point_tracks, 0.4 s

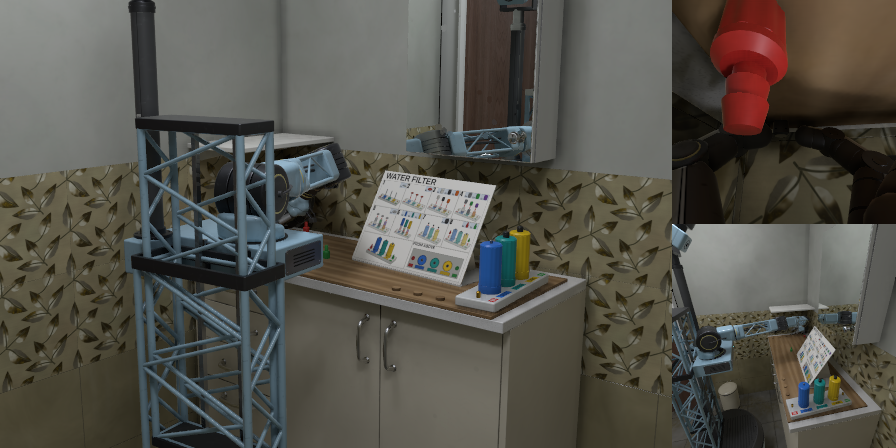R -187 10 2952, -44 65 62, -76 9 -64, 22, tips 0 -24 158, 30 130 151, 0 21 160, -30 125 157. Base. Camera 1493, 0 -98 -20
0: (297.2, 203.8, 2.878)
1: (288.5, 225.2, 2.965)
2: (279.2, 226.3, 2.939)
3: (0.000, -0.024, 0.158)
4: (0.030, 0.130, 0.151)
5: (0.000, 0.021, 0.160)
6: (-0.030, 0.125, 0.157)
base: (0.000, 0.000, 0.000)

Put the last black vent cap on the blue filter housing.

0: (294.1, 207.3, 2.878)
1: (286.9, 227.7, 2.969)
2: (279.2, 229.4, 2.949)
3: (0.000, -0.019, 0.158)
4: (0.030, 0.123, 0.158)
5: (0.000, 0.016, 0.160)
6: (-0.030, 0.125, 0.156)
